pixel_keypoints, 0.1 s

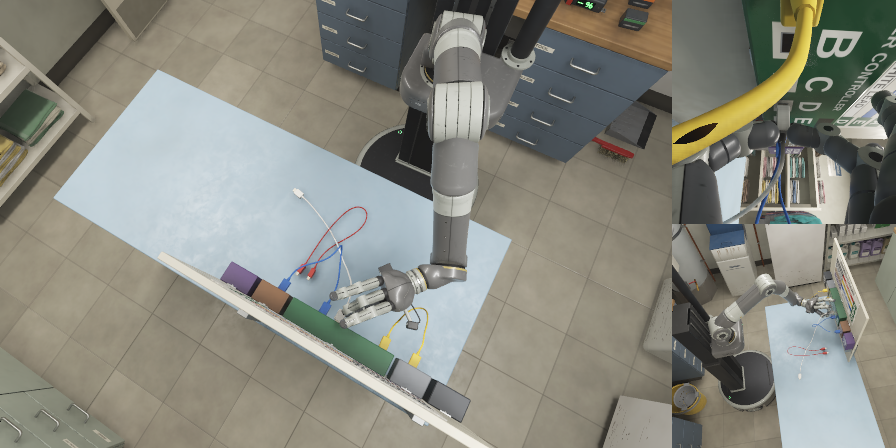R 17 210 906, -92 38 -9, -3 -32 -95, 6, tips 0 -17 157, 30 94 176, 0 13 159, -30 103 174. Base. Camera 1162, -6 -31 -95

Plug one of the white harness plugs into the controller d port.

R549606497503637493503636500t500512493i500501500m500481490r500506496 B500500500
